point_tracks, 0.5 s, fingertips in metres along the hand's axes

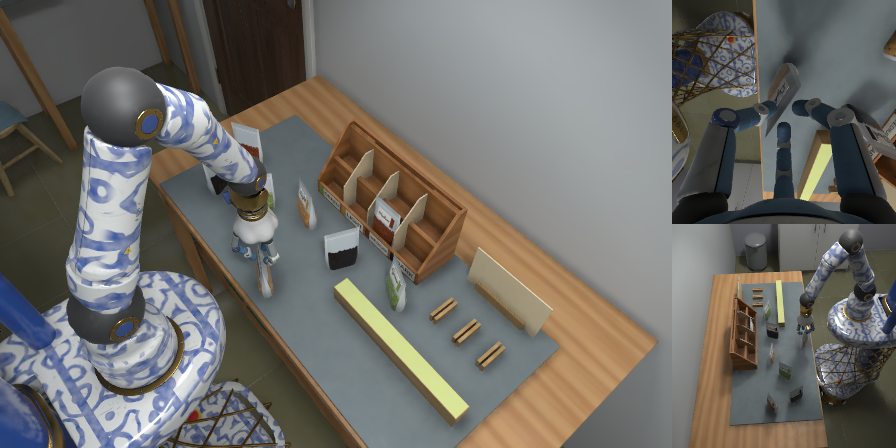R -165 65 1134, -1 61 79, 97 -18 15, 22, tips 0 -18 147, 17 10 146, -17 10 146. Base. Camera 1078, 0 -61 -79
0: (253.7, 218.7, 1.038)
1: (250.6, 254.1, 1.130)
2: (269.6, 250.5, 1.137)
3 thumb: (0.000, -0.018, 0.147)
4 index: (0.017, 0.010, 0.146)
5 middle: (-0.017, 0.010, 0.146)
base: (0.000, 0.000, 0.000)

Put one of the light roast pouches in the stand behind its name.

0: (253.4, 220.7, 1.043)
1: (254.1, 255.0, 1.136)
2: (265.9, 252.8, 1.140)
3 thumb: (0.000, -0.008, 0.147)
4 index: (0.010, 0.006, 0.146)
5 middle: (-0.010, 0.006, 0.146)
